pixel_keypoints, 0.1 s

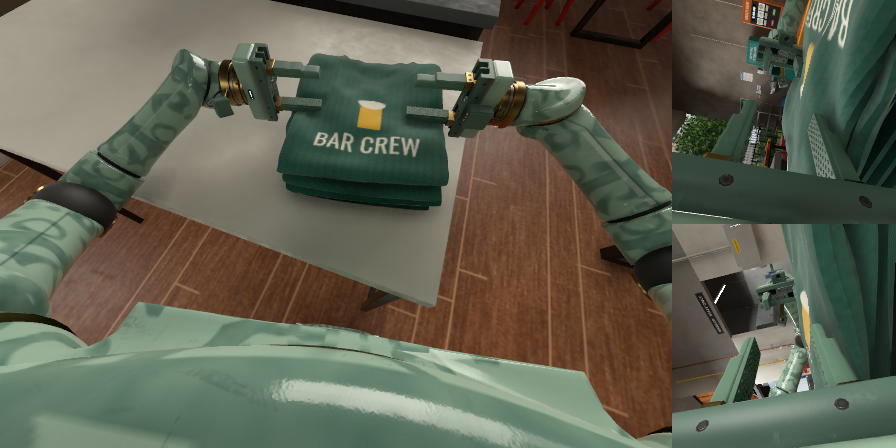R 140 -217 386, -99 -14 9, 3 41 91, 48. L -39 -237 395, 100 9 -3, -1 40 92, 49. Base. Head 8 66. Camera 372, 0 -41 -91

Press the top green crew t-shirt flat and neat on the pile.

R651322505586282498573339510 L412292505479327511476268499 B500500500
